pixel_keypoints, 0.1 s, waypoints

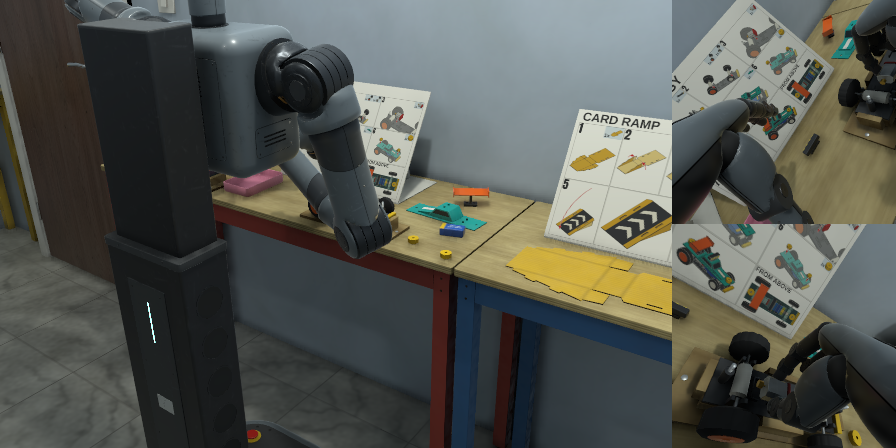R 12 -78 1627, 6 90 43, 80 -30 52, 8, tips 16 28 123, 25 61 125, 6 45 63, -14 42 56. L -148 -199 1734, 4 90 42, -91 20 -35, 96, tips 19 27 116, 31 -128 111, 6 -133 117, -21 -134 106. Base. Camera 673, -4 -91 -41

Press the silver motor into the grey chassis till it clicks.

R501381501501452503507449500t507526491i498476489m500500500r500500500 L439316500421389500463379500t500502499i500501501m500500500r500500500 B500500501
